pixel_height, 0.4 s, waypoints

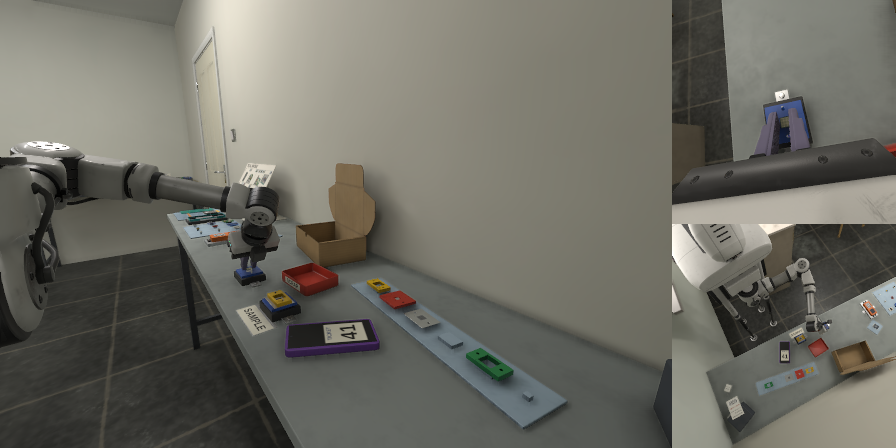R -233 284 742, -34 77 53, 84 0 55, 15. Camera 328, 0 24 97, 100 2 0

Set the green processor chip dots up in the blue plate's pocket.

R248264040500500500499
